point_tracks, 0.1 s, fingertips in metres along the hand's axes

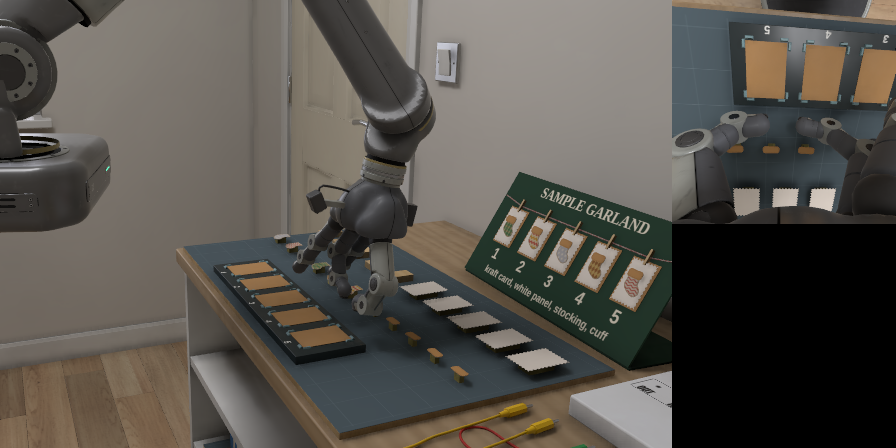R 20 110 1014, -23 95 20, -42 -28 86, 29, tips 0 -28 156, 30 121 160, 0 24 157, -30 120 161. Base. Camera 427, 2 -96 -26
0: (369.7, 219.6, 0.990)
1: (357.0, 308.1, 0.993)
2: (341.8, 295.0, 1.035)
3 thumb: (0.000, -0.028, 0.156)
4 index: (0.030, 0.121, 0.160)
5 middle: (0.000, 0.024, 0.157)
6 ring: (-0.030, 0.120, 0.161)
base: (0.000, 0.000, 0.000)

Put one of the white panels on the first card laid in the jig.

0: (393.0, 213.5, 1.028)
1: (381.1, 300.2, 1.024)
2: (361.8, 285.2, 1.076)
3 thumb: (0.000, -0.033, 0.158)
4 index: (0.030, 0.124, 0.158)
5 middle: (0.000, 0.031, 0.160)
6 ring: (-0.030, 0.125, 0.156)
base: (0.000, 0.000, -0.001)
